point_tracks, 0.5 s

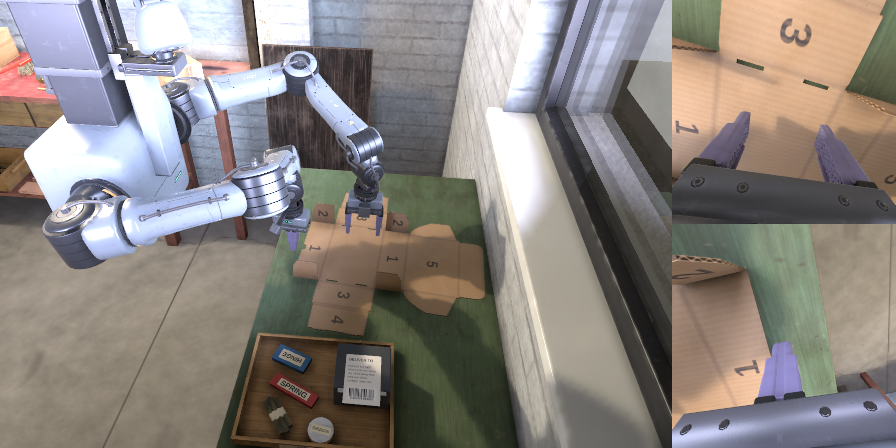R -122 58 1385, 0 75 67, -98 -14 15, 0. L 79 14 1412, -3 77 64, 100 8 -6, 77. Base. Camera 1000, 0 -74 -67
0: (290.2, 211.4, 1.305)
1: (296.0, 243.6, 1.383)
2: (289.3, 242.6, 1.386)
10: (364.6, 194.9, 1.335)
11: (378.3, 229.2, 1.409)
12: (345.5, 226.5, 1.415)
base: (0.000, 0.000, 0.000)

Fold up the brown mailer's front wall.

0: (290.1, 211.6, 1.305)
1: (296.3, 243.8, 1.383)
2: (289.4, 242.8, 1.386)
10: (371.9, 202.2, 1.335)
11: (387.5, 236.2, 1.407)
12: (352.5, 231.6, 1.422)
